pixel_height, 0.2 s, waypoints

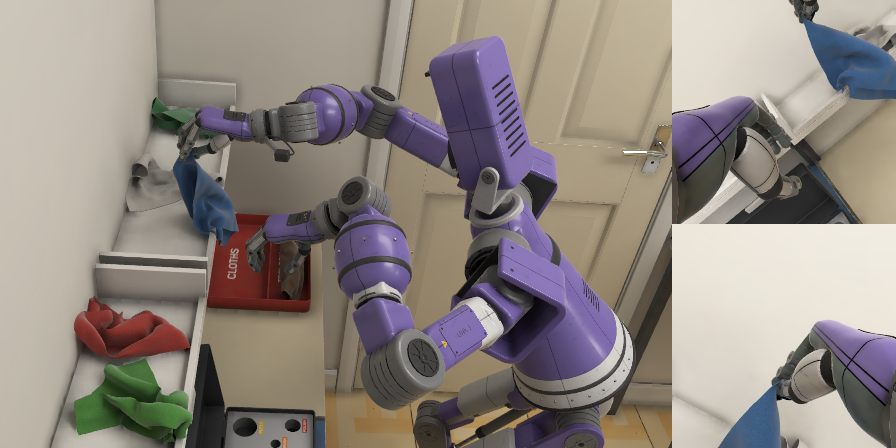R -207 798 1269, -65 76 -1, -76 -65 -2, 0, tips 13 44 124, 21 49 125, 2 49 126, -13 46 122. L -24 892 1085, -21 98 3, 97 21 -14, 38, tips 15 -20 124, 21 -73 125, 4 -73 125, -13 -73 122. Base. Camera 1305, 6 59 80, 100 -9 0

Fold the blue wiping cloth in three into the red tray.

R197153520500500499500t507533482i498479490m504488493 L274262412t500500500i500500500m500500500r500500500 B500500500
